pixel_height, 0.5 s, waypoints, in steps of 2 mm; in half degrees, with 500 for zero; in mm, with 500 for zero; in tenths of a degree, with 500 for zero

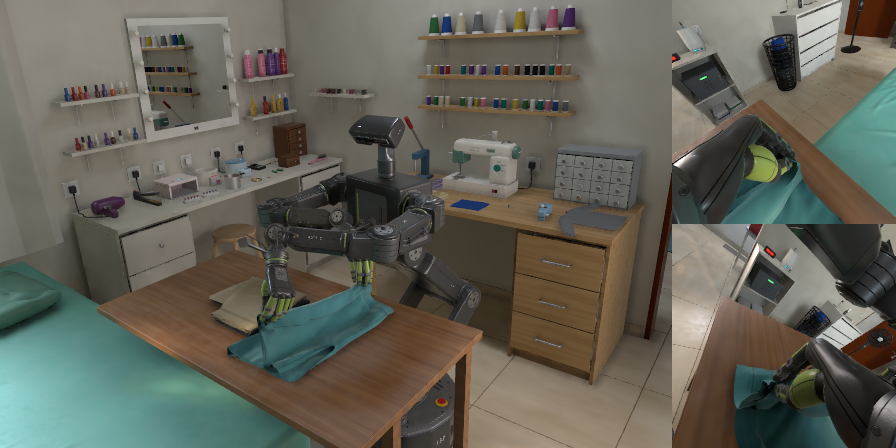R 60 750 1537, 9 97 -21, 40 -22 -89, 0, tips 14 36 125, 23 50 126, 6 52 126, -13 47 122, -27 49 109. L -224 699 1237, -37 91 -18, -49 -3 87, 0, tips 13 -41 124, 23 -50 126, 3 -51 126, -12 -47 122, -28 -49 110. Base. Camera 1644, -2 34 94, 100 5 0

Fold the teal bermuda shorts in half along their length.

R373274460504499501500t505530486i496482492m500489494r500499500l500501500 L276307495500501497500t506472487i496517492m502511494r500500500l500500500 B500500500
